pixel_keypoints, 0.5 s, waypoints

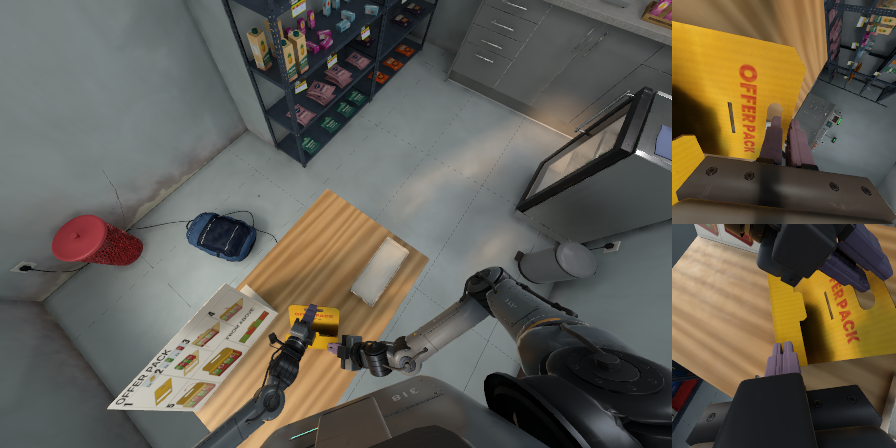R -12 432 786, -65 24 72, 7 -93 36, 3. L -84 309 807, 31 -53 79, 4 -83 -56, 12. Base. Head -17 69. Camera 1010, 0 -36 -93

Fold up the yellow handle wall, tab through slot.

R520691504495689502496673507 L458713481473653446473655446 B500500500 E500500
